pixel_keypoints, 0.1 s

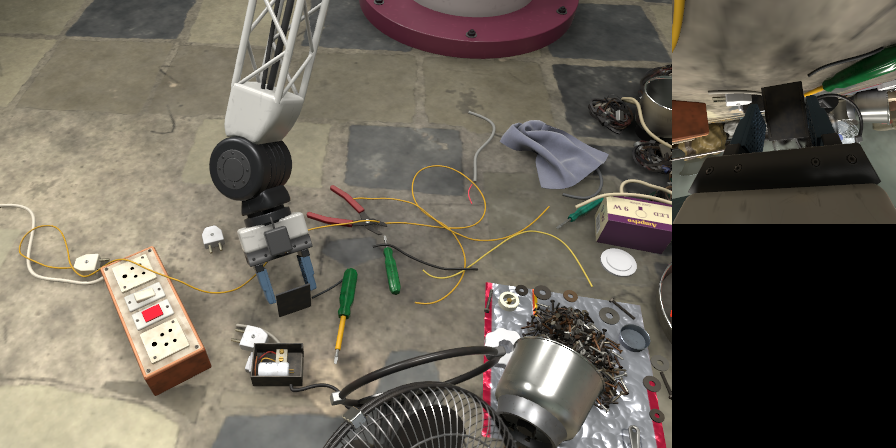R -69 94 836, 28 95 10, 93 -30 22, 51. Camera 746, -1 -65 -76

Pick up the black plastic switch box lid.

R428477506430602509472580510
